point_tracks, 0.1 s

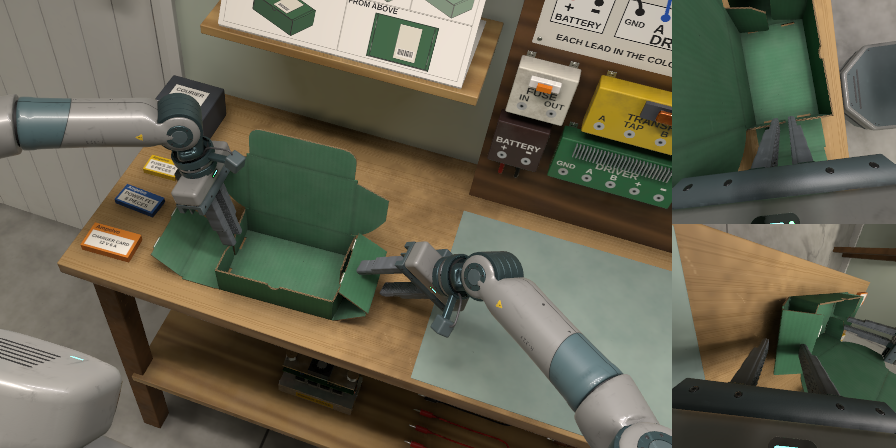R 71 95 1277, -61 7 79, -65 -62 -44, 54. L -188 17 1315, 21 67 71, -31 73 -60, 16. Base. Camera 1869, 5 -63 -78
0: (424.5, 276.4, 1.182)
1: (388.9, 289.7, 1.293)
2: (362.4, 265.0, 1.261)
10: (207.4, 184.8, 1.229)
11: (225.6, 240.0, 1.304)
12: (233.6, 224.9, 1.325)
base: (0.000, 0.000, 0.000)

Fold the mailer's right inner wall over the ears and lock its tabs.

0: (407.9, 268.5, 1.181)
1: (373.0, 282.3, 1.292)
2: (346.4, 257.0, 1.259)
10: (208.2, 188.0, 1.235)
11: (225.4, 243.3, 1.309)
12: (233.7, 228.1, 1.331)
